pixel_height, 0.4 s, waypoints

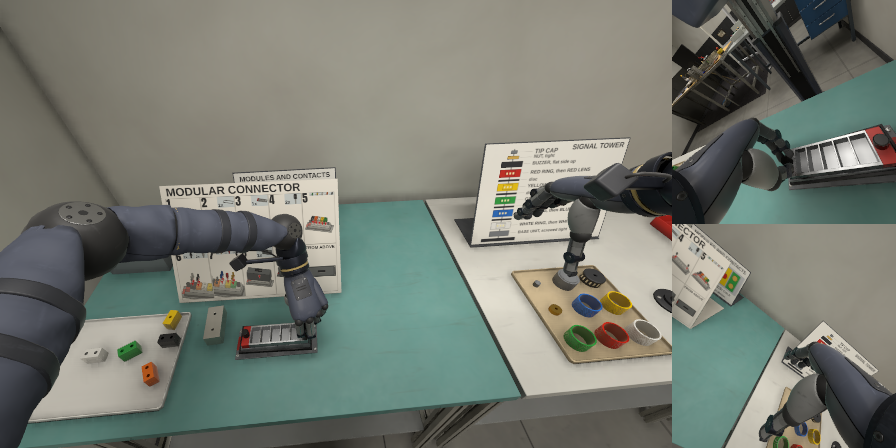R 326 317 310, 0 100 0, -10 0 99, 96, tips 15 -12 123, 21 106 124, 4 106 125, -13 107 122, -28 104 102. L -74 597 309, 1 100 0, -41 0 91, 5, tips 14 -38 124, 24 -57 124, 7 -59 125, -10 -43 56, -22 -42 51. Base. Head -6 43. Camera 654, 0 68 73, 100 0 0

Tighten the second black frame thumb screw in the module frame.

R544237337 L302325058500585500495t498484494i499505498m499510496r500501501l500500500 B500500500
